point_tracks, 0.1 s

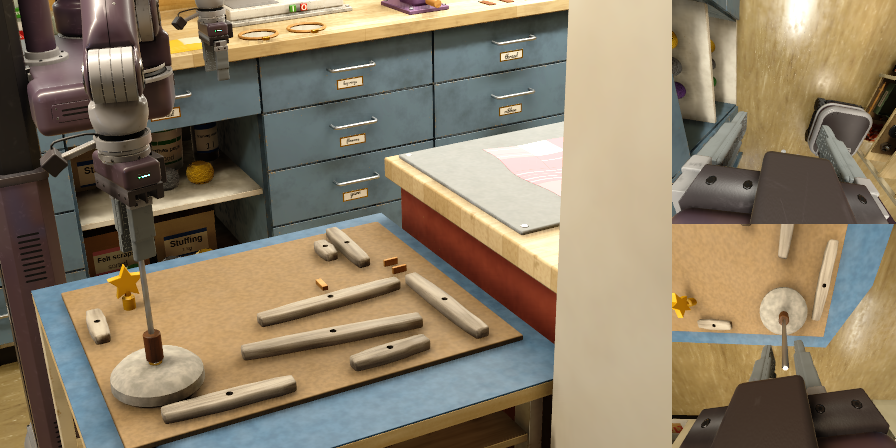R -256 27 1272, 5 92 39, 61 29 -74, 28. L -293 -378 2432, 5 92 40, 40 35 -85, 94. Base. Camera 737, -5 -92 -40
0: (124.0, 156.0, 1.225)
1: (127.9, 238.6, 1.289)
2: (144.8, 249.8, 1.254)
10: (210.9, 20.9, 2.385)
11: (222.8, 74.6, 2.384)
12: (209.2, 64.6, 2.481)
base: (0.000, 0.000, 0.000)

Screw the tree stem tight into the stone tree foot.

0: (124.8, 155.6, 1.224)
1: (121.5, 241.8, 1.280)
2: (153.1, 245.9, 1.263)
10: (210.9, 20.8, 2.384)
11: (222.8, 74.5, 2.384)
12: (209.2, 64.6, 2.481)
